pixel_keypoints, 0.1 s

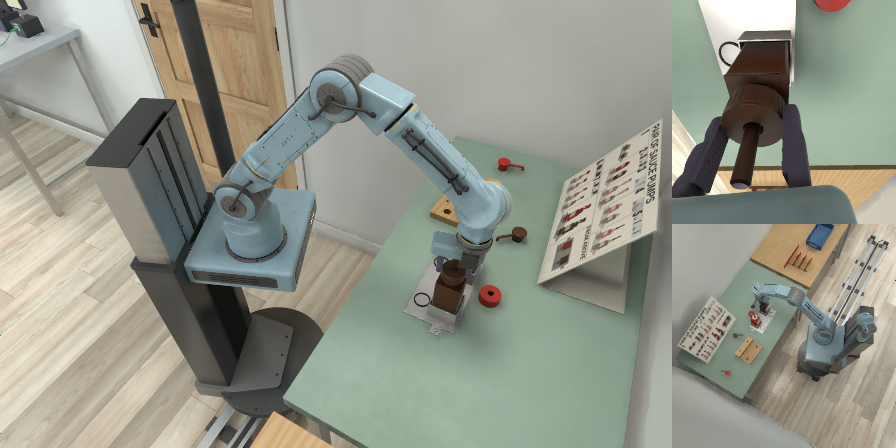R 273 100 956, 4 70 71, 95 20 -25, 48. Base. Camera 925, -4 -70 -72

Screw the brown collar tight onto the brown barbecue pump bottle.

R635520499613566507636589492 B500500500
